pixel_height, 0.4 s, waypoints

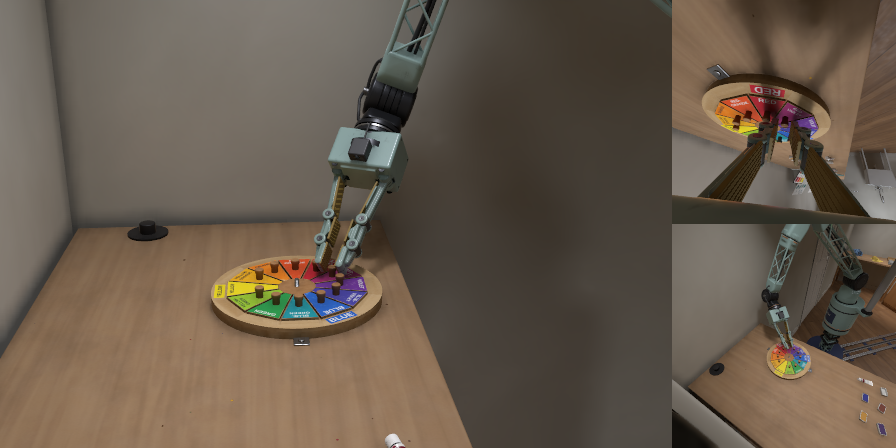R -2 523 1244, -31 65 -70, 92 0 -40, 23. Base. Camera 577, 0 35 94, 100 0 0

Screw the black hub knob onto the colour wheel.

R324240080500511500500 B500500500
